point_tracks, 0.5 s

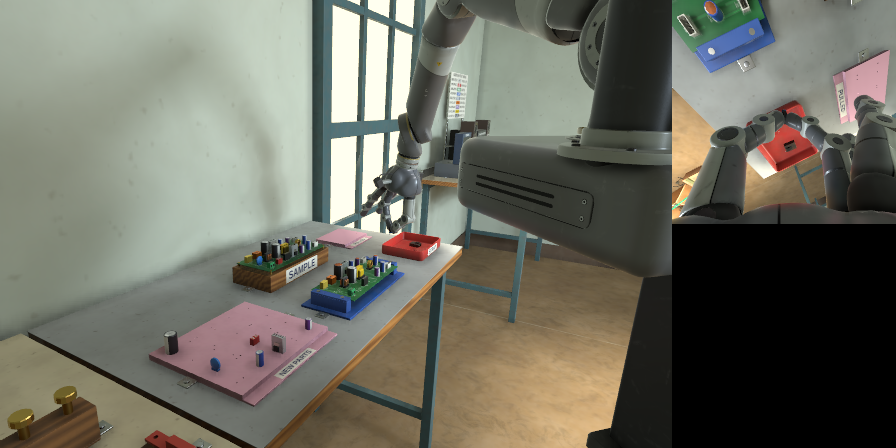R 160 1 1233, -15 88 44, -54 -45 71, 0, tips 0 -11 175, 30 99 175, 0 11 176, -30 99 175. Base. Camera 419, 1 -96 -26
0: (401.0, 184.0, 1.180)
1: (394.2, 224.9, 1.226)
2: (389.7, 221.8, 1.240)
3: (0.000, -0.011, 0.175)
4: (0.030, 0.099, 0.175)
5: (0.000, 0.011, 0.176)
6: (-0.030, 0.099, 0.175)
base: (0.000, 0.000, 0.000)

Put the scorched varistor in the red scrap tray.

0: (409.6, 194.2, 1.249)
1: (402.2, 231.8, 1.300)
2: (398.3, 228.4, 1.314)
3: (0.000, 0.011, 0.164)
5: (0.000, -0.020, 0.158)
